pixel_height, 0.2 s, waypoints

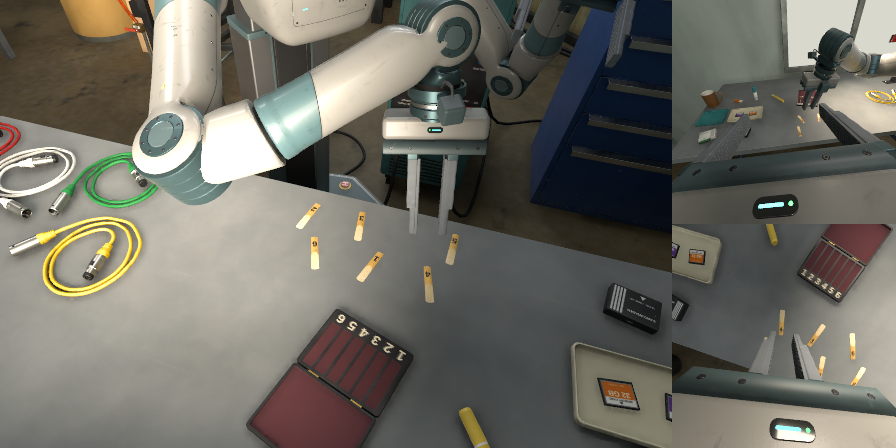R 139 462 413, 7 96 -28, -98 11 14, 30. L 344 287 618, -38 30 -88, -93 -8 37, 128. Camera 565, 1 75 67, 100 -1 0

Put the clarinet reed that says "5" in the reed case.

R458221046530520504500 L564042278500500500500
